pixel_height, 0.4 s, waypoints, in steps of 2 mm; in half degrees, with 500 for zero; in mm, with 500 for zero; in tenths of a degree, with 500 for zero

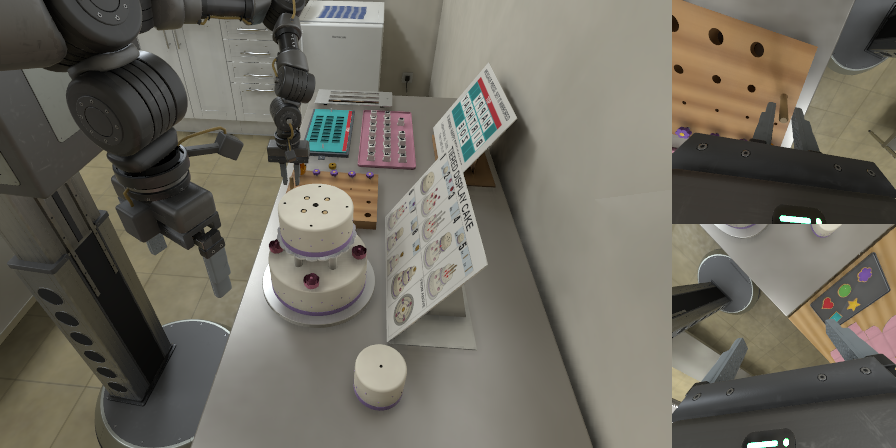R -182 365 341, 0 100 0, 82 0 -57, 110. L -130 685 970, 0 100 0, -100 0 5, 24. Base. Camera 1579, 0 66 75, 100 0 0

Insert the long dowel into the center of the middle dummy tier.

R186262607 L290179447500500500494 B500500500
